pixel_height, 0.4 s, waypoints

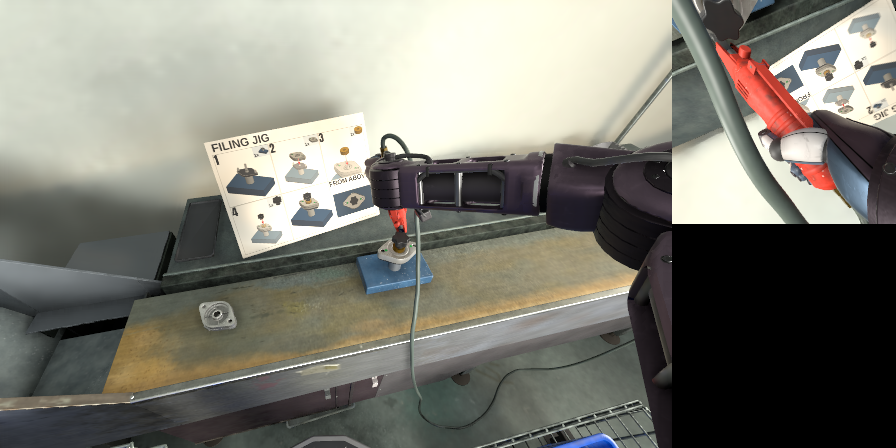R 132 319 494, 60 5 80, -63 65 43, 0, tips 46 49 81, 20 41 96, 6 20 70, -5 22 72, -16 22 69. Base. Head 22 45. Camera 578, 0 71 70, 100 0 0

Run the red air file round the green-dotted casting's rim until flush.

R398164260496501501500t493515488i497494497m500500494r500499497l502497493 B500500500 E500500
